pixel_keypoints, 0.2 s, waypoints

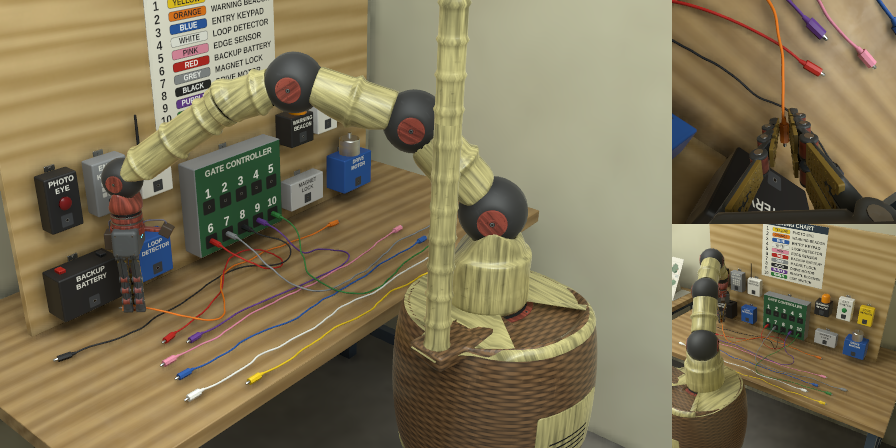R -426 164 1754, -1 92 39, 6 39 -92, 12. Base. Camera 1733, 0 -90 -43

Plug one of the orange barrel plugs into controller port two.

R311510511316583508314590514 B500500500
